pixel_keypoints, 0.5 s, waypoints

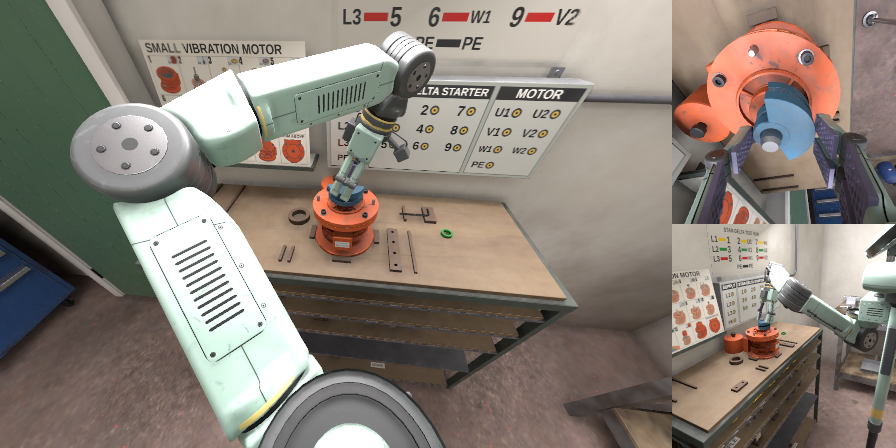R 25 -96 525, -32 60 73, -36 64 -68, 62. Base. Head 9 43. Camera 495, 0 -73 -68

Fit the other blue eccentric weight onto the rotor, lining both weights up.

R531375508514431494506452520 B500500500
